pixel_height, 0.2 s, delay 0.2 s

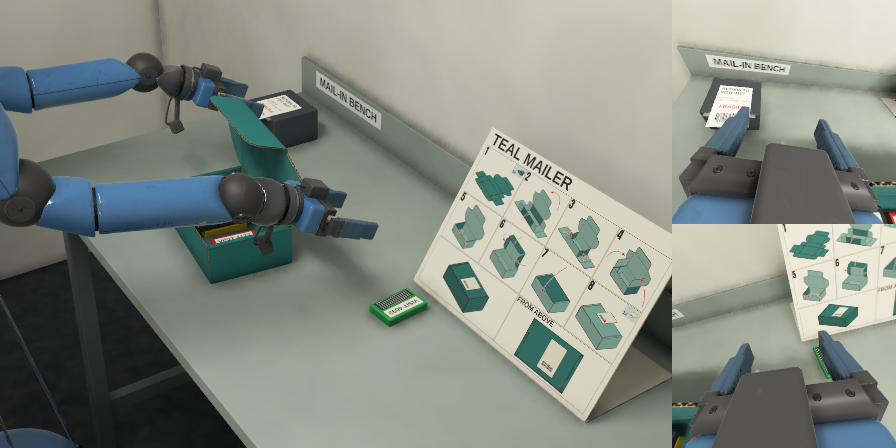R 38 901 1428, 79 41 45, 48 3 -87, 94. L -166 900 1856, 85 41 33, 37 -3 -93, 94. Base. Camera 1055, 1 54 84, 100 -1 0

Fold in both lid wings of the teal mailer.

R349211154500500500501 L248100155 B500500500
